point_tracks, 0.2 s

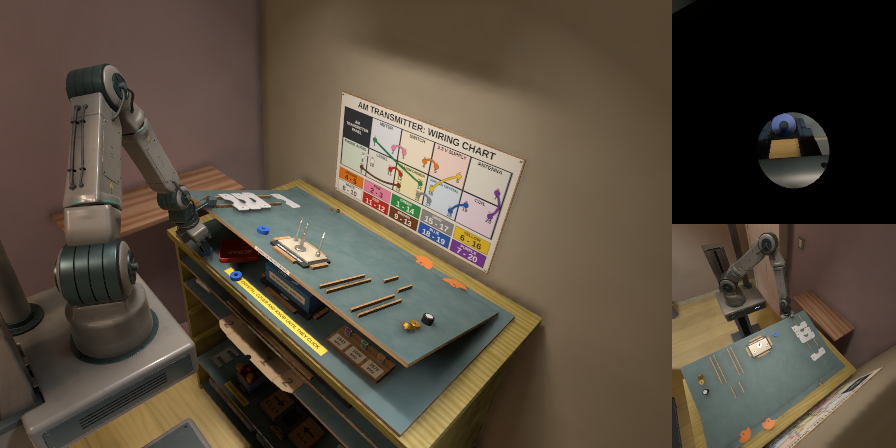R -403 75 1372, 16 66 73, 70 45 -56, 32. Base. Camera 1700, 7 -83 -56
0: (188.2, 221.6, 1.284)
1: (199.6, 243.5, 1.386)
2: (208.6, 251.5, 1.357)
base: (0.000, 0.000, 0.000)

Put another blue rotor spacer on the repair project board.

0: (188.4, 222.8, 1.286)
1: (199.9, 244.7, 1.388)
2: (208.4, 252.3, 1.360)
